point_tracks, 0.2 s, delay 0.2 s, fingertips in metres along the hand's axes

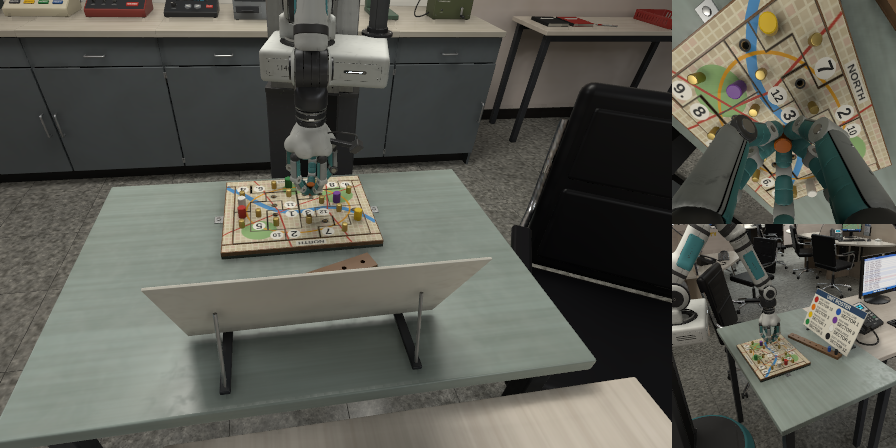R -56 -83 884, -4 79 61, -97 12 -23, 11, tips 0 -15 146, 13 -4 146, 8 10 147, -8 10 147, -14 -5 146. Base. Camera 568, 4 -79 -62
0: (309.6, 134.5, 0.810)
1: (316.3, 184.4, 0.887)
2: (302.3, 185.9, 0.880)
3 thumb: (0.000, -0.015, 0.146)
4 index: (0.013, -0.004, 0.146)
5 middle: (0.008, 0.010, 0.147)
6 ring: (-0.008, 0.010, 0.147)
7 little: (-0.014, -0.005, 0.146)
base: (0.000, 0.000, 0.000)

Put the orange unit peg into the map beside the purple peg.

0: (318.8, 125.7, 0.865)
1: (322.2, 173.7, 0.940)
2: (313.5, 174.4, 0.937)
3 thumb: (0.000, 0.000, 0.137)
4 index: (-0.007, 0.002, 0.133)
5 middle: (-0.006, -0.008, 0.132)
6 ring: (0.005, -0.008, 0.133)
7 little: (0.006, 0.002, 0.133)
